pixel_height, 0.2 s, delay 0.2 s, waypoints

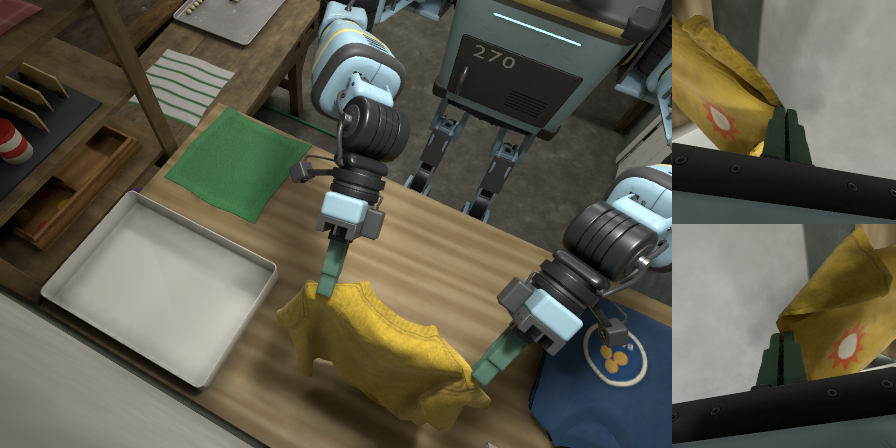R 13 549 195, -25 55 -79, 25 83 50, 2. L 204 549 89, -59 55 -60, -27 -83 -50, 2. Base. Camera 991, 4 89 46, 100 -4 0

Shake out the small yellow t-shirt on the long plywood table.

R326284441501500499501 L483370441501501499498 B500500500
